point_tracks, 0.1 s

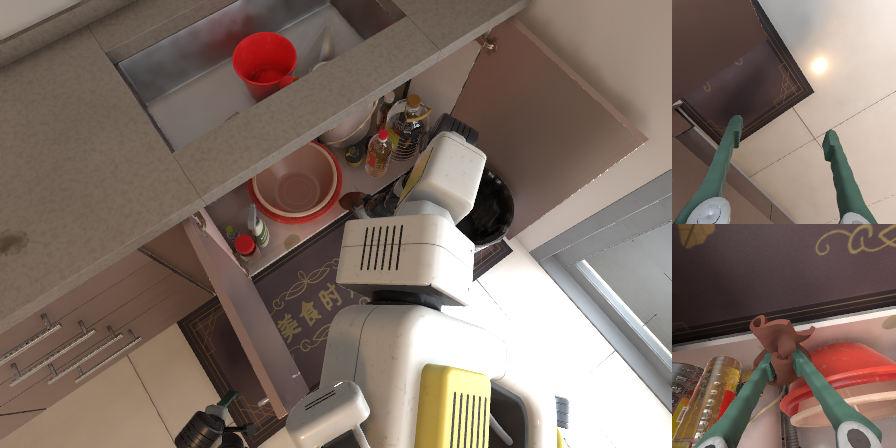R 81 -63 1534, -27 -7 96, -82 54 -19, 14. L -297 534 1149, 0 32 95, -16 93 -32, 124. Camera 1597, 1 -32 -95
0: (368.8, 206.7, 1.419)
1: (361.1, 203.1, 1.538)
2: (353.6, 208.1, 1.531)
10: (213.6, 426.4, 1.035)
11: (218.8, 449.8, 1.126)
12: (231.8, 392.2, 1.171)

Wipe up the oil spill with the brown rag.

0: (357.5, 216.7, 1.404)
1: (349.9, 212.9, 1.522)
2: (343.6, 217.0, 1.517)
10: (213.5, 426.4, 1.035)
11: (218.7, 449.8, 1.126)
12: (231.7, 392.2, 1.171)
